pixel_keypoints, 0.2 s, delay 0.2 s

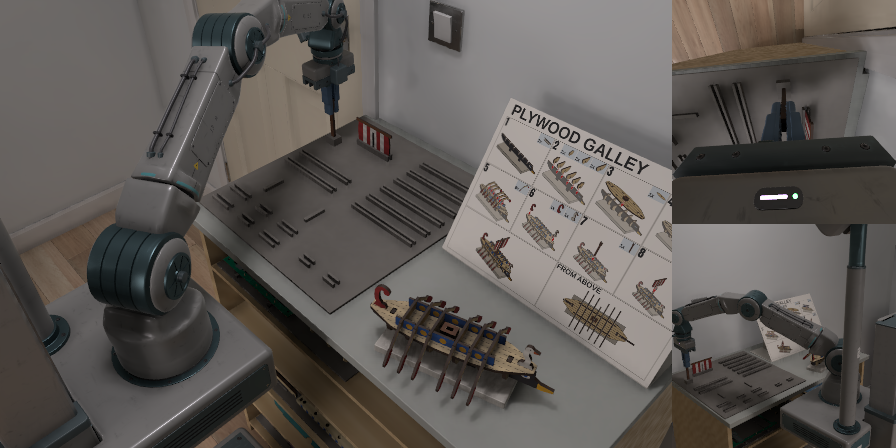R -10 -262 1453, 6 76 65, 76 -46 46, 6. Base. Camera 840, -5 -76 -65

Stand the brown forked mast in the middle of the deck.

R491240491491316492498312490 B500500500
